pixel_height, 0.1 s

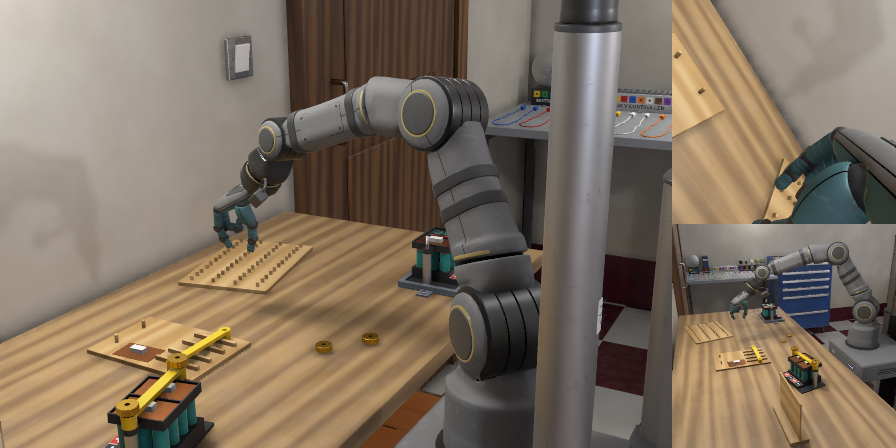R -170 444 1303, 7 98 16, -89 -1 46, 18, tips 13 18 104, 13 60 105, 5 36 62. Base. Camera 573, -1 30 95, 100 3 0

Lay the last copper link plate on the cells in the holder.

R199255128503499498499t500500500i500499500m500500500 B500500500
